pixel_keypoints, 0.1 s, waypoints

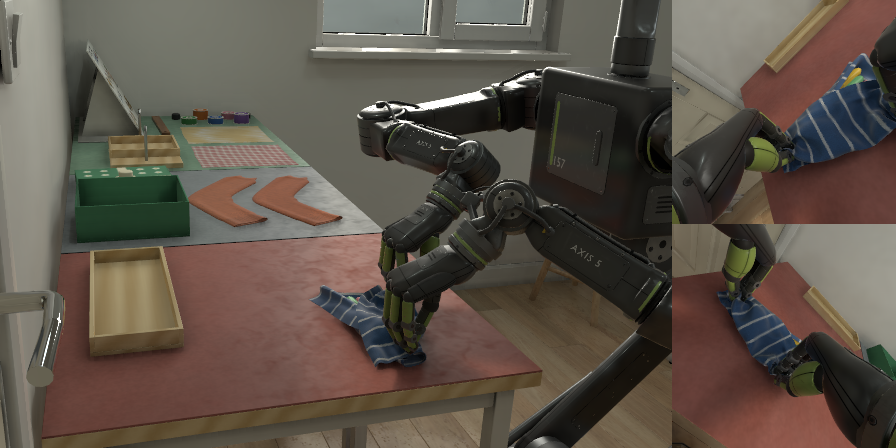R 110 104 1146, -11 95 29, -88 5 -47, 0, tips 15 39 125, 22 51 126, 4 49 126, -13 49 122, -28 51 110. L 95 151 989, -11 94 31, 99 7 16, 0, tips 16 -38 125, 22 -51 126, 4 -48 126, -12 -47 122, -28 -49 109. Base. Camera 476, 4 -95 -31

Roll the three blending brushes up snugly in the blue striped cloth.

R582488501577596502564599499t500493499i500511500m500513501r499517502l499516501 L582541500t501482493i498510496m500505497r500500500l500500500 B500499500
